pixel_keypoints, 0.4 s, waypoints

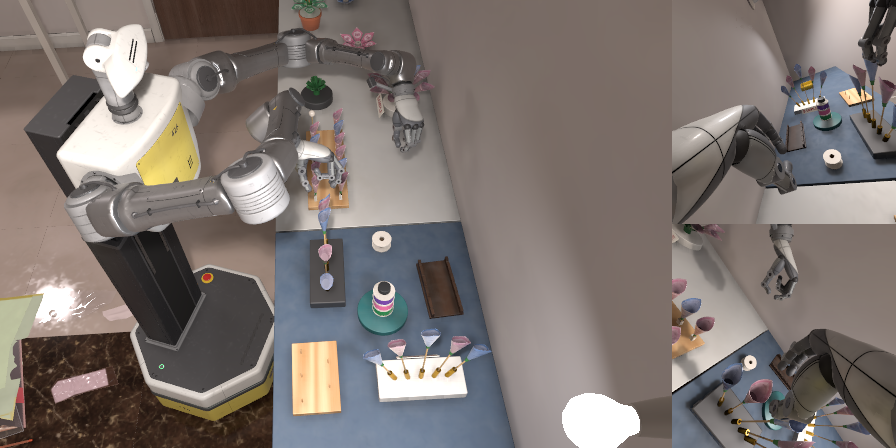R -41 -105 1461, 11 79 60, 96 -23 13, 47, tips 13 19 134, 26 82 135, 7 82 135, -11 43 71. L 185 -217 1610, -10 82 56, -39 -55 74, 4, tips 17 -36 122, 18 -65 124, 7 -47 80, -11 -44 71. Base. Camera 1397, -3 -61 -79

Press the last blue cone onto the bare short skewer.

R485389556476451551504446546t499500500i500500500m500500499r500500500 L570328500t500500500i500500500m500500500r500500500 B500500500
